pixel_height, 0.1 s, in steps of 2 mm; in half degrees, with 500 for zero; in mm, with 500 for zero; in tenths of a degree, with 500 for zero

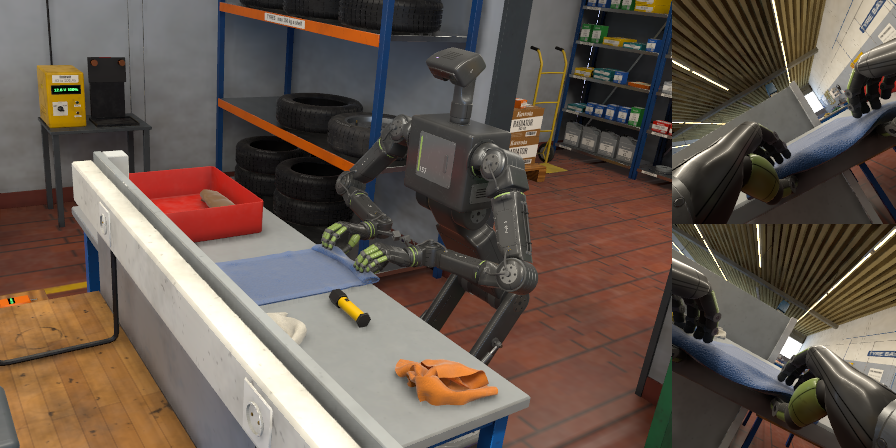R 57 803 1879, -57 60 -57, -52 -79 -32, 27, tips 16 28 123, 21 68 125, 4 70 125, -13 67 122, -28 69 109. L 138 803 1754, -75 61 -26, 52 79 33, 26, tips 15 -26 124, 21 -66 125, 4 -67 125, -12 -67 122, -28 -69 109. Base. Camera 1670, 3 36 93, 100 -8 0

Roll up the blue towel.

R333250433501500498494t500504500i500497500m500497500r500498500l500498500 L361269433501500498492t500496500i500505500m500505500r500505500l500505500 B500500500
